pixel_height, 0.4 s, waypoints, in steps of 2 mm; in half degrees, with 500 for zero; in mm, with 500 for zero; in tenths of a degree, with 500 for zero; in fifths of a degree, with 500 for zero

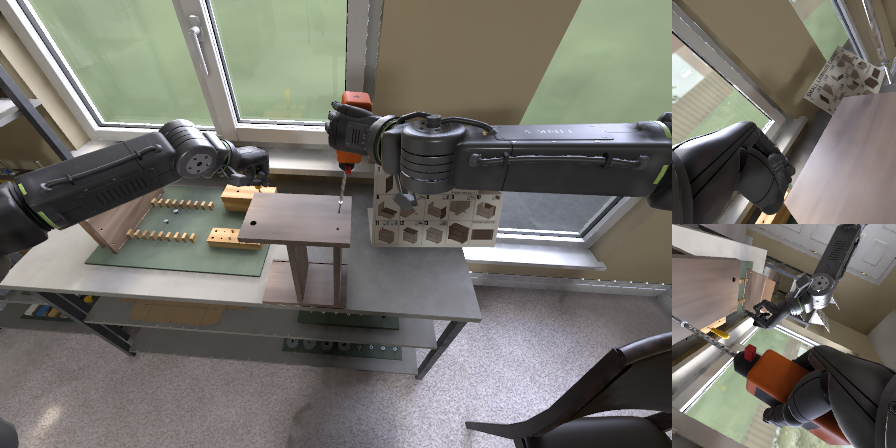R 26 250 450, 8 33 94, -99 -6 11, 28, tips 13 16 106, 20 66 109, 4 48 100, -10 47 98, -27 70 93. L -159 403 499, 10 98 17, -48 20 -85, 0, tips 18 -37 68, 15 -39 104, 5 -37 62, -8 -34 56, -19 -32 51. Base. Head 4 47. Camera 1510, 0 73 68, 100 0 0

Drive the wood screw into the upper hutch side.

R337136627498496488485t497525496i499484499m499487492r501489494l499500499 L264182554500500500500t500500500i500499501m500500500r500500501l501500501 B500500500
